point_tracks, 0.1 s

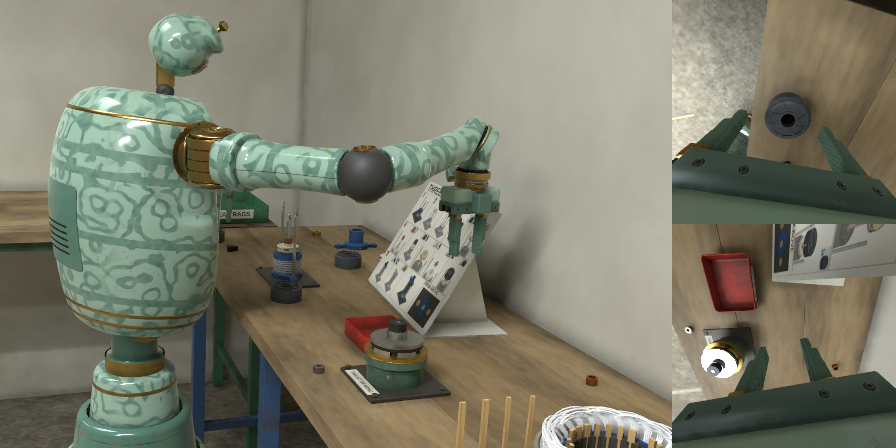R 250 47 1533, -5 98 20, 86 -6 50, 45. L -379 -17 2394, -5 98 21, 94 -2 34, 100. Base. Camera 1412, 5 -98 -20
0: (470.1, 186.1, 1.509)
1: (451.3, 248.8, 1.517)
2: (477.7, 246.4, 1.550)
10: (210.0, 178.0, 2.369)
11: (228.9, 217.0, 2.415)
12: (189.2, 217.8, 2.374)
base: (0.000, 0.000, 0.000)

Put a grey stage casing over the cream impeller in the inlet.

0: (470.2, 186.2, 1.510)
1: (451.4, 248.8, 1.517)
2: (477.8, 246.5, 1.550)
10: (212.0, 184.6, 2.373)
11: (230.8, 223.4, 2.419)
12: (191.2, 224.3, 2.378)
